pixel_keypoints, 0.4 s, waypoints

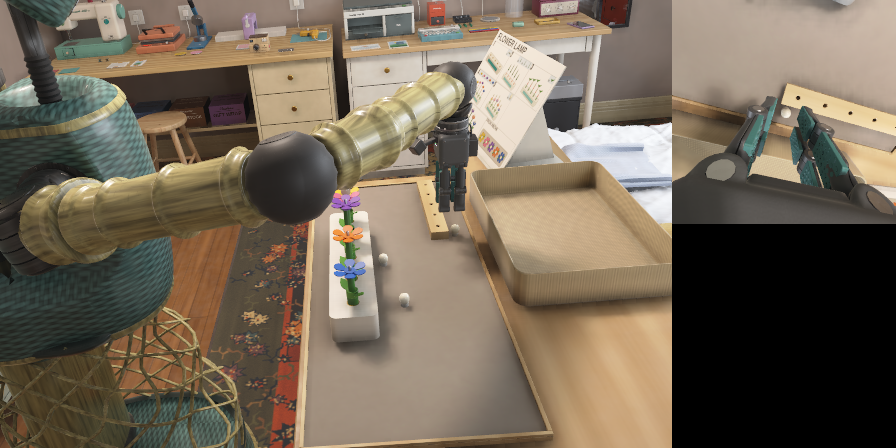R 229 -52 1223, 8 87 49, 0 -49 87, 30. Base. Camera 673, -9 -87 -49

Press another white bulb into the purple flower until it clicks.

R626396518627485518623468517 B500500500
